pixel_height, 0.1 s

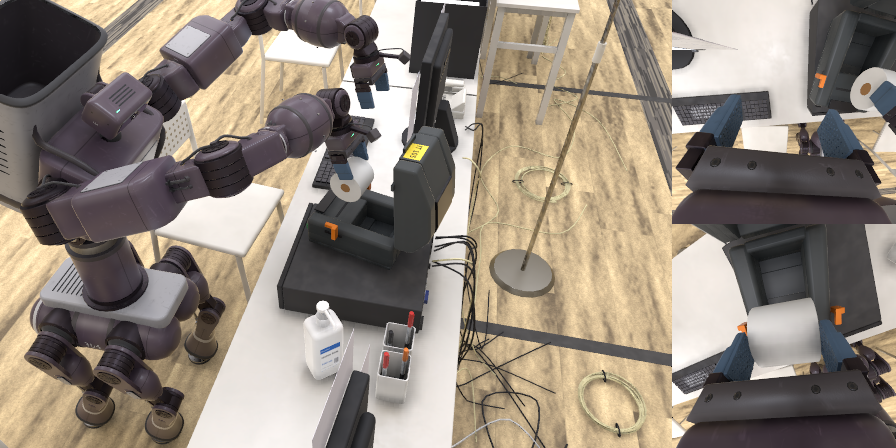R 43 860 1114, 30 94 -16, -46 0 -89, 80. L 106 784 1327, 24 96 -13, -44 -1 -90, 94. Camera 1193, 0 69 72, 100 0 0

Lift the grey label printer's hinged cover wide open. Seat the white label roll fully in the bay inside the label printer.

R366175313500499500490 L374094407500500500500
